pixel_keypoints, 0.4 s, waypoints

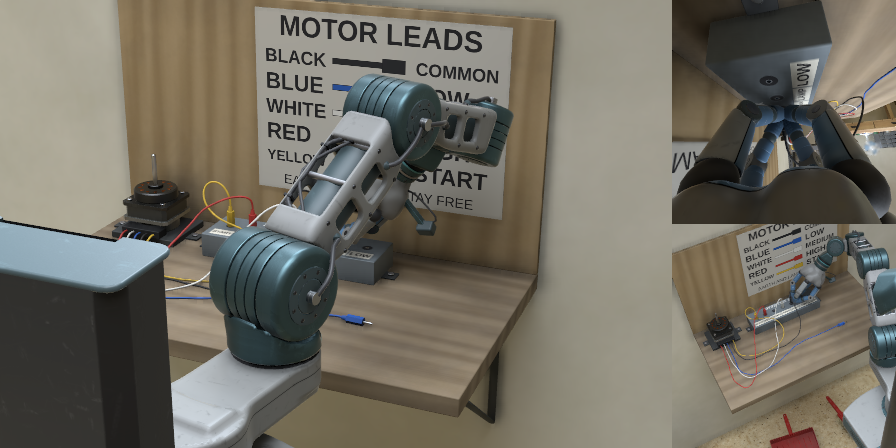R -6 6 1759, -63 56 54, -77 -39 -50, 3, tips 0 -10 157, 11 0 157, 0 12 160, -14 0 160. Camera 719, 0 -93 -37

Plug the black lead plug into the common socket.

R545442501500511500492505502t500502499i495500498m500489495r510500495
